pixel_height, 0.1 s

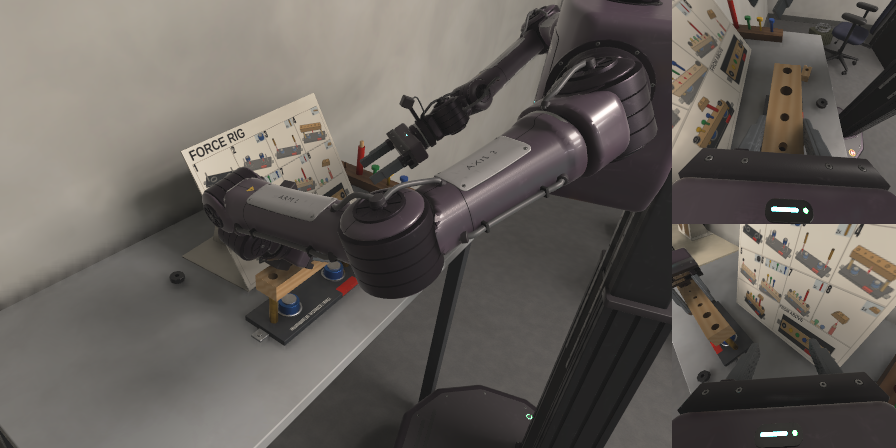R 105 526 1015, -80 58 -19, -23 0 97, 70. L -13 572 767, 49 60 63, 79 0 -61, 50. Base. Camera 684, 3 55 83, 100 -5 0

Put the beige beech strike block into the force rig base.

R370169158 L313251106500500500490 B500500500
